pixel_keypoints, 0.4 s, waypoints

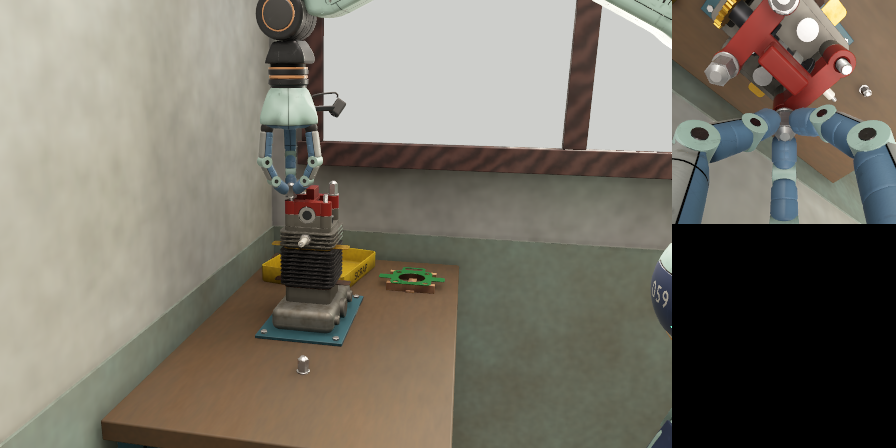R -71 -62 957, 0 97 25, 5 25 -97, 8, tips 0 -11 146, 11 6 146, -10 6 146. Base. Camera 411, 1 -97 -25

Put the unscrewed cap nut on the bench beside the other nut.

R452321498449435491459437507t500512493i485492491m516491490 B500500500
